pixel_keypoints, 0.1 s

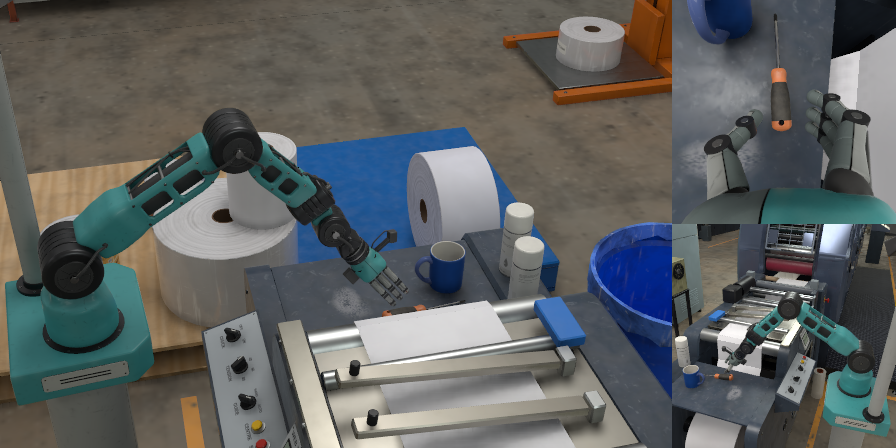R 123 144 2130, 59 63 50, 37 35 -86, 46, tips 0 -31 122, 19 30 123, 0 30 123, -19 30 123. Camera 2199, 0 -82 -57

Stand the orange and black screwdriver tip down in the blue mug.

R523549502548589503561609500t500500500i500500500m500500500r500500500
